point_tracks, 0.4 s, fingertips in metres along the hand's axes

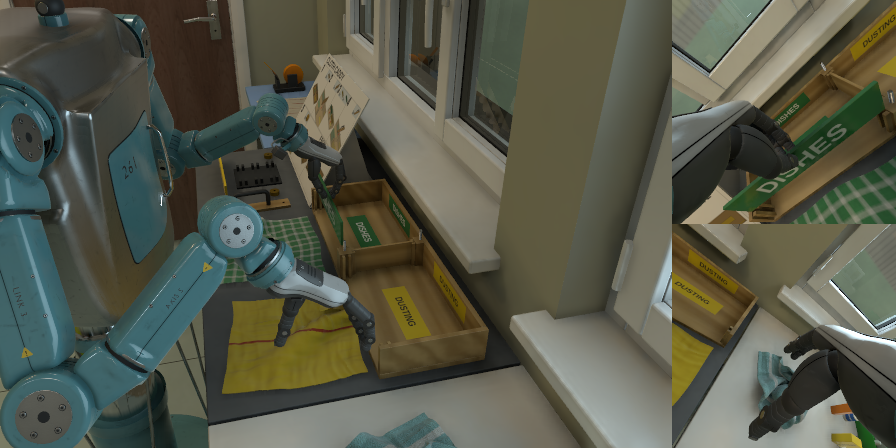R -19 159 800, 2 86 51, 100 -3 0, 96, tips 15 -12 123, 21 106 124, 4 106 125. L -19 -71 1298, 6 85 52, -97 17 -17, 2, tips 15 -39 124, 21 -55 124, 4 -56 125. Base. Camera 735, -2 -86 -51
0: (318.5, 266.3, 0.738)
1: (279.9, 338.1, 0.800)
2: (363.2, 335.9, 0.800)
3 thumb: (0.015, -0.012, 0.123)
4 index: (0.021, 0.106, 0.124)
5 middle: (0.004, 0.106, 0.125)
10: (322.9, 142.4, 1.236)
11: (322.0, 192.4, 1.296)
12: (331.5, 190.9, 1.299)
13 thumb: (0.015, -0.039, 0.124)
14 index: (0.021, -0.055, 0.124)
15 middle: (0.004, -0.056, 0.125)
base: (0.000, 0.000, 0.000)

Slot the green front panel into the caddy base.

0: (318.6, 266.4, 0.738)
1: (280.0, 338.2, 0.800)
2: (363.3, 335.9, 0.800)
10: (323.2, 146.6, 1.241)
11: (322.7, 196.2, 1.301)
12: (331.3, 194.8, 1.304)
13 thumb: (0.016, -0.046, 0.121)
14 index: (0.021, -0.050, 0.122)
15 middle: (0.004, -0.053, 0.123)
